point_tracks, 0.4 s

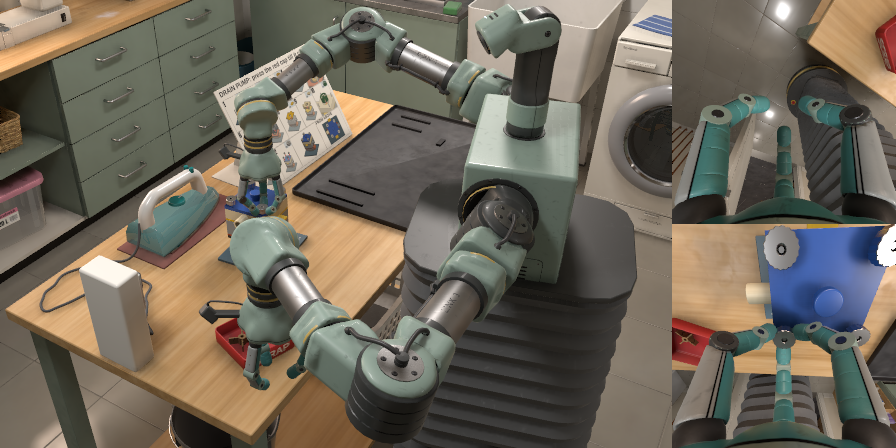R -161 -37 1639, 0 82 57, 84 -31 44, 19, tips 0 -18 146, 15 10 146, -14 7 146. L -95 225 1142, 0 82 57, -49 -49 72, 37, tips 0 27 146, 23 -13 146, -23 -13 146. Base. Camera 1060, 0 -82 -57
0: (258.5, 158.8, 1.571)
1: (254.2, 208.8, 1.630)
2: (269.6, 203.6, 1.647)
3: (0.000, -0.018, 0.146)
4: (0.015, 0.010, 0.146)
5: (-0.014, 0.007, 0.146)
10: (268.7, 310.1, 1.073)
11: (265.1, 357.4, 1.162)
12: (281.2, 381.1, 1.121)
13: (0.000, 0.027, 0.146)
14: (0.023, -0.013, 0.146)
15: (-0.023, -0.013, 0.146)
base: (0.000, 0.000, 0.000)

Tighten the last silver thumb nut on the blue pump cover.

0: (258.1, 157.9, 1.573)
1: (257.3, 203.6, 1.646)
2: (265.7, 206.8, 1.636)
3: (0.000, 0.001, 0.137)
4: (-0.006, -0.005, 0.131)
5: (0.008, -0.004, 0.132)
10: (268.9, 309.7, 1.074)
11: (265.3, 357.0, 1.163)
12: (281.3, 380.7, 1.121)
13: (0.000, 0.026, 0.146)
